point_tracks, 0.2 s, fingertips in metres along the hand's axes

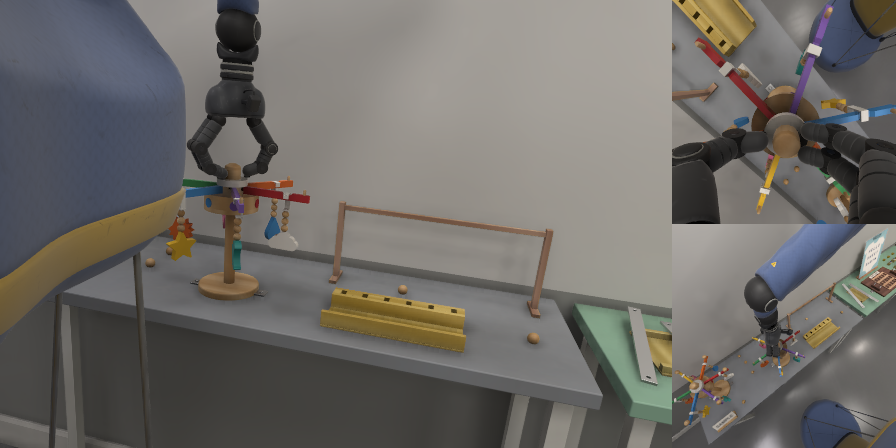R -196 -92 947, -9 96 26, -85 7 -52, 35, tips 0 -30 158, 15 28 160, -15 28 160. Base. Camera 404, 9 -96 -26
0: (234.8, 110.9, 0.916)
1: (246.4, 174.7, 0.962)
2: (218.7, 175.1, 0.933)
3 thumb: (0.000, -0.030, 0.158)
4 index: (0.015, 0.028, 0.160)
5 middle: (-0.015, 0.028, 0.160)
base: (0.000, 0.000, 0.000)

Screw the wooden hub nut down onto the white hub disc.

0: (234.9, 110.8, 0.917)
1: (242.8, 173.5, 0.970)
2: (221.9, 176.1, 0.925)
